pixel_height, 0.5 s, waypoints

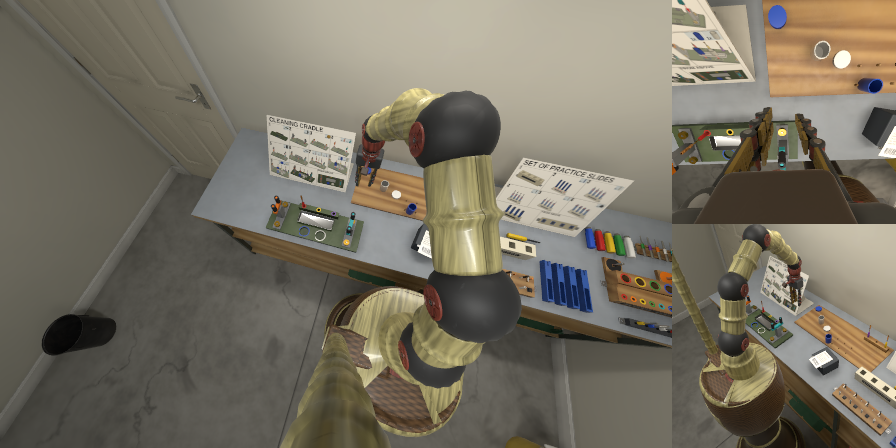R 121 799 533, -1 100 -1, 96 0 -27, 37. Base. Camera 1017, 0 92 39, 100 0 0

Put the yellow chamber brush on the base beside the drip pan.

R411177211500500499500 B500500500
